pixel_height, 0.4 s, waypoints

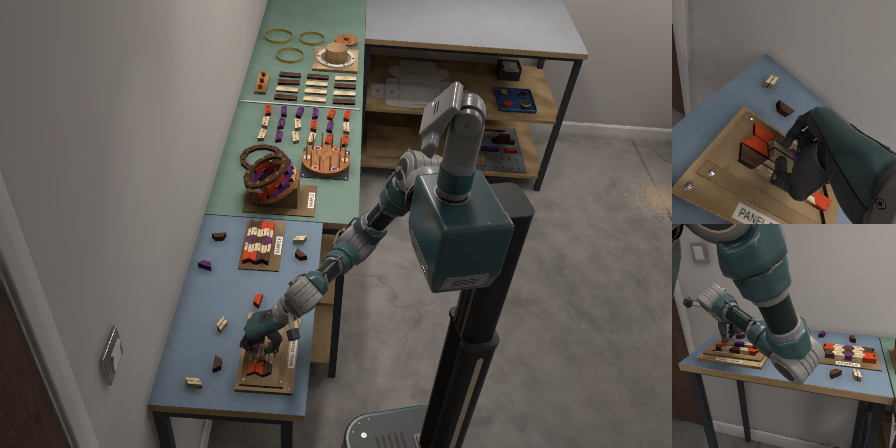R -118 1386 1036, 0 100 -5, -100 0 0, 6, tips 18 31 108, 18 60 109, 6 44 63, -10 42 56, -22 42 51. Base. Camera 1433, 4 67 74, 100 -5 0

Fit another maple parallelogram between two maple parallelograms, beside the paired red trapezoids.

R260352040500500500494t500507496i501492496m500500500r500500500l501499500 B500500500
